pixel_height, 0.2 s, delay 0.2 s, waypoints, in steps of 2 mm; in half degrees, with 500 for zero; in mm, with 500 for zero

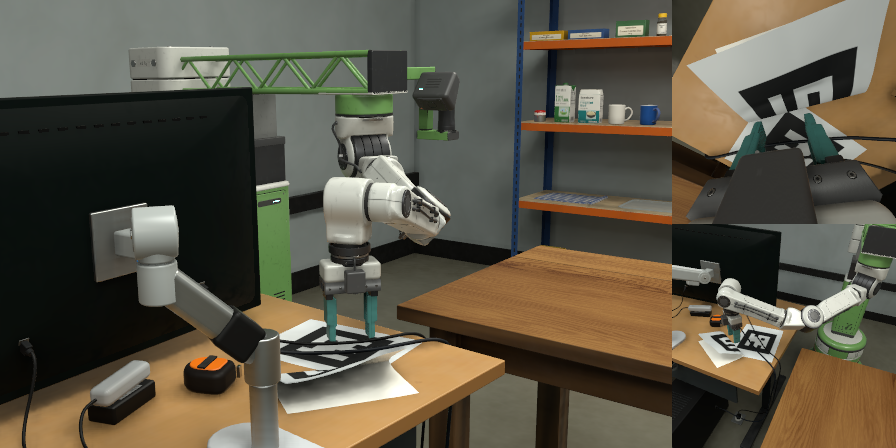R 17 435 1225, 0 100 0, -98 0 -21, 56. Camera 1250, 0 20 98, 100 2 0

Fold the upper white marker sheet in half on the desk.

R352332405500490500500
